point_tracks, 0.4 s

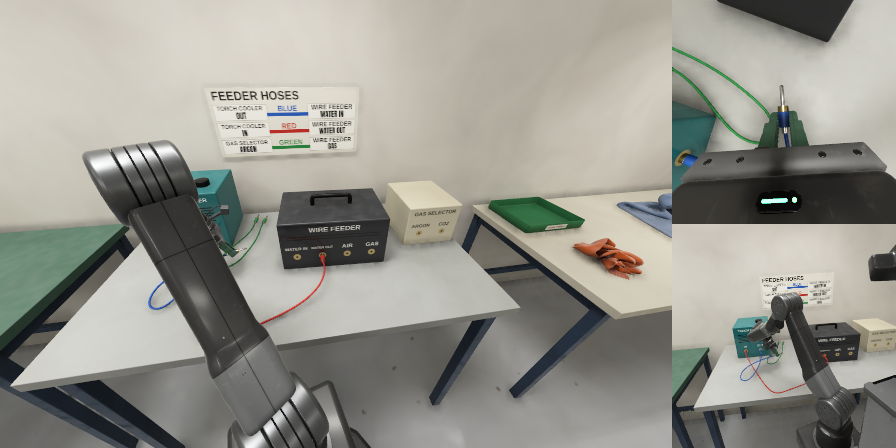R -367 96 786, 34 64 69, 54 47 -70, 14. Base. Camera 600, 0 -83 -55
0: (205.0, 229.3, 0.704)
1: (229.4, 247.8, 0.798)
2: (231.5, 253.2, 0.774)
base: (0.000, 0.000, 0.000)

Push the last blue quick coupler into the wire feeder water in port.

0: (204.5, 228.4, 0.700)
1: (229.5, 248.2, 0.789)
2: (230.7, 251.3, 0.775)
